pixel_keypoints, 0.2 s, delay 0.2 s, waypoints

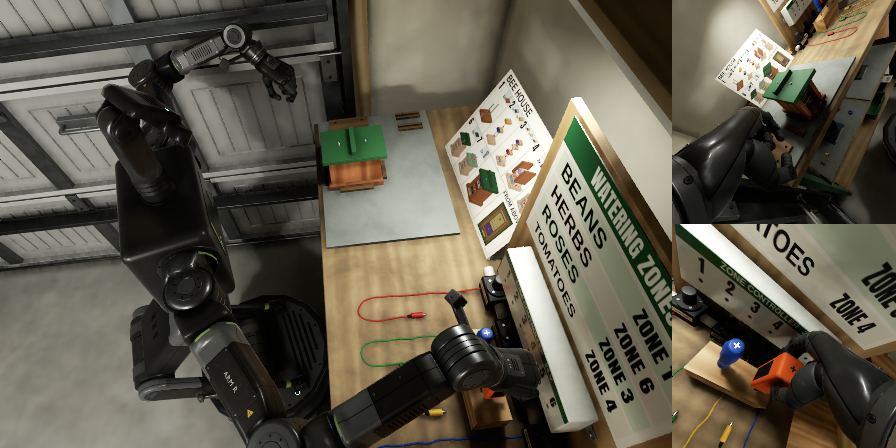R 299 277 780, 8 57 81, 99 -12 -2, 36, tips 15 20 124, 24 71 125, 6 71 125, -10 41 57, -21 41 52. L -153 -368 1295, 20 61 77, -85 -28 44, 10, tips 18 -29 106, 18 -64 108, 6 -43 74, -10 -40 66, -21 -39 59. Base. Camera 1015, -9 -57 -81

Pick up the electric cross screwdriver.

R682689482654725484677721484t504533489i498483495m499484494r499501499l500500500 L436263500444315502454317499t500501500i500501500m500500499r500500500l500500500 B500500500
